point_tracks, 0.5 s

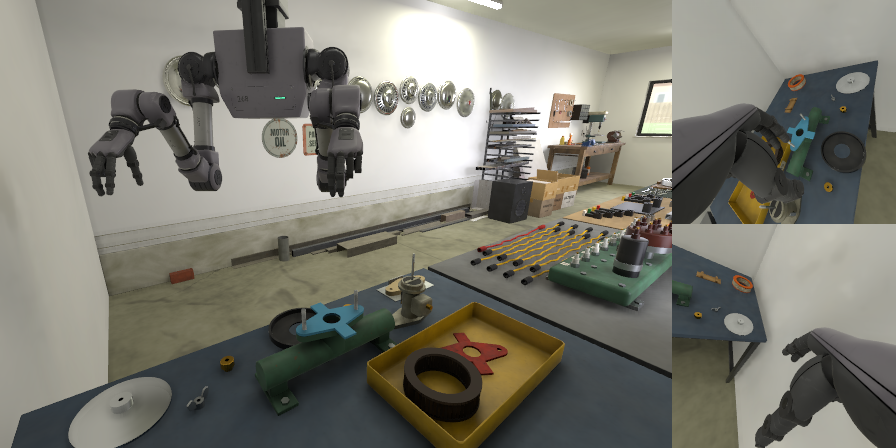R -532 -96 797, 1 95 30, -10 30 -95, 96, tips 15 -12 123, 26 106 124, 5 106 125, -11 40 66, -27 38 59. L 5 -86 746, 1 96 30, 10 -30 95, 56, tips 15 -11 124, 24 -82 126, 5 -82 126, -11 -40 66, -27 -38 59. Base. Camera 466, -1 -96 -30
0: (112.0, 134.8, 0.761)
1: (138.5, 180.6, 0.852)
2: (104.3, 189.1, 0.742)
3: (0.015, -0.012, 0.123)
4: (0.026, 0.106, 0.124)
5: (0.005, 0.106, 0.125)
6: (-0.011, 0.040, 0.066)
7: (-0.027, 0.038, 0.059)
10: (336.6, 133.2, 0.711)
11: (338.5, 183.5, 0.783)
12: (335.5, 189.6, 0.710)
13: (0.015, -0.011, 0.124)
14: (0.024, -0.082, 0.126)
15: (0.005, -0.082, 0.126)
16: (-0.011, -0.040, 0.066)
17: (-0.027, -0.038, 0.059)
base: (0.000, 0.000, 0.000)

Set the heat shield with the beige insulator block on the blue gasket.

4: (0.026, 0.105, 0.125)
5: (0.005, 0.107, 0.125)
10: (351.6, 153.3, 0.741)
11: (349.4, 199.0, 0.823)
12: (353.7, 208.5, 0.730)
13: (0.015, 0.001, 0.125)
14: (0.025, -0.094, 0.126)
15: (0.005, -0.094, 0.126)
16: (-0.012, -0.040, 0.066)
